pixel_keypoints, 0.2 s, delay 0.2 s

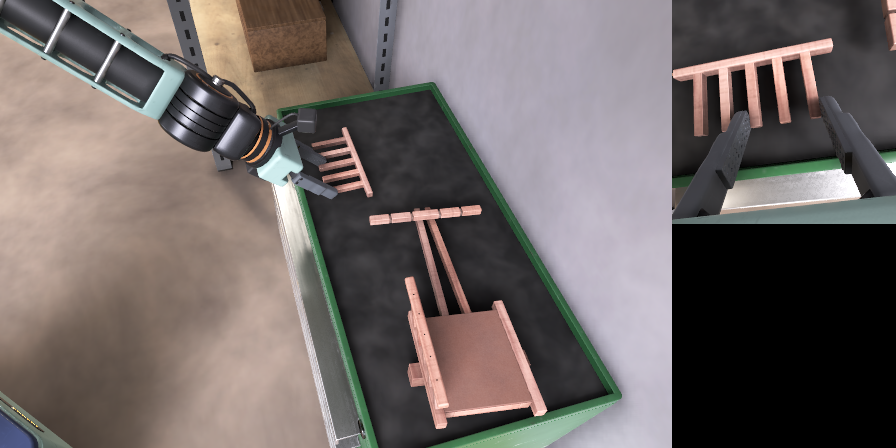R -15 -73 754, 66 28 69, 27 78 -57, 58. Camera 584, -1 -59 -81

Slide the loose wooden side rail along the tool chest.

R428395505480414501492463507
